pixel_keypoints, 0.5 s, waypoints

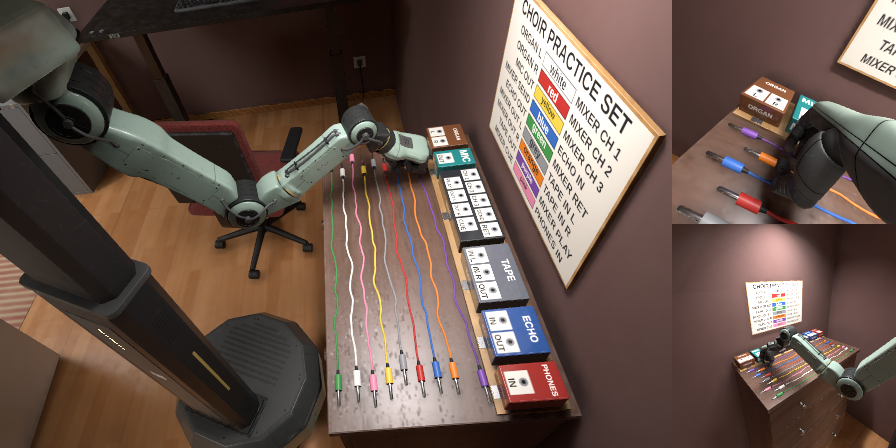R 203 -162 1123, 13 42 90, 99 -11 -9, 3, tips 22 40 128, 24 73 130, 8 52 88, -13 48 79. Base. Camera 797, -12 -64 -76

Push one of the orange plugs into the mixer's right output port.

R572381526565419523576417523t500499501i500501501m500500501r500500501 B500500500
